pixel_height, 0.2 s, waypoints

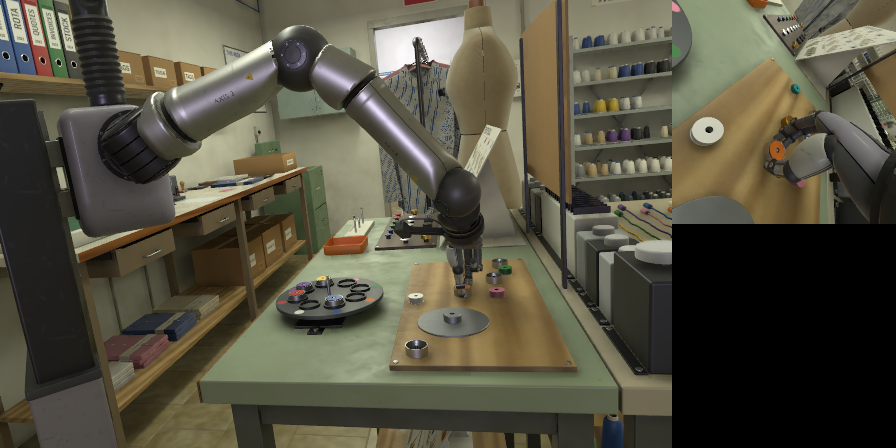R 183 288 781, 0 100 0, 37 0 93, 23, tips 12 21 104, 20 57 105, 5 57 105, -8 34 53. Base. Camera 304, -2 20 98, 99 11 0

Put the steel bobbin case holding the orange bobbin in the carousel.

R460279027500500500485t501512496i499491498m500494498r500500499 B500500500
